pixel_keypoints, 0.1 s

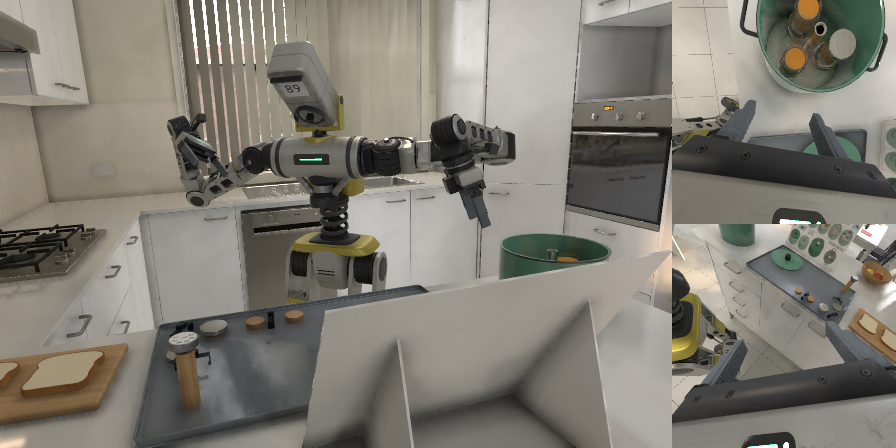R -368 -167 1292, 59 66 -47, -48 -18 -86, 110. L 323 -15 1004, 38 90 22, 2 23 -97, 76. Base. Camera 430, -4 -97 -23

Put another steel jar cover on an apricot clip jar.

R356379500 L623416500647496500633482500 B486501434
